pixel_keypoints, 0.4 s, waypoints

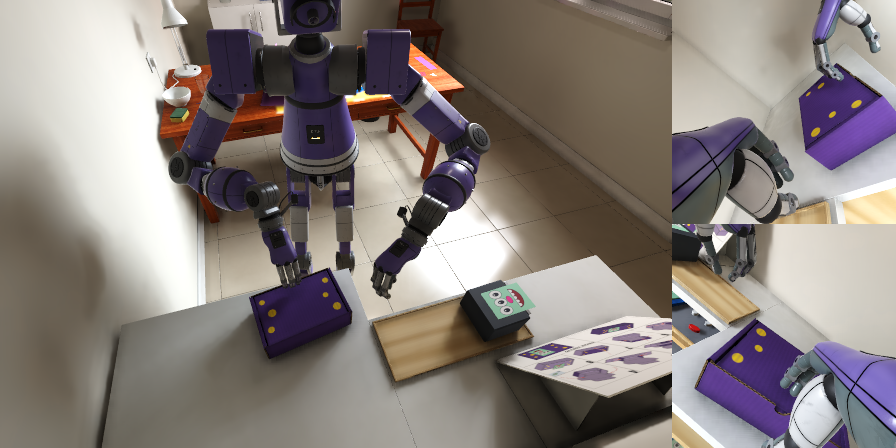R -125 130 886, 3 72 70, 40 63 -67, 62, tips 15 9 125, 21 87 125, 4 86 126, -13 85 122. L 124 161 818, -5 87 49, 79 -26 55, 14, tips 15 -32 124, 21 -61 125, 4 -61 125, -12 -62 122. Base. Camera 1644, -1 -67 -75

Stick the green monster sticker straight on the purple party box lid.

R448522492450552490458581496t500500499i500497500m500499499r500500500 L554534501553588503542597499t500501500i500499500 B500500500
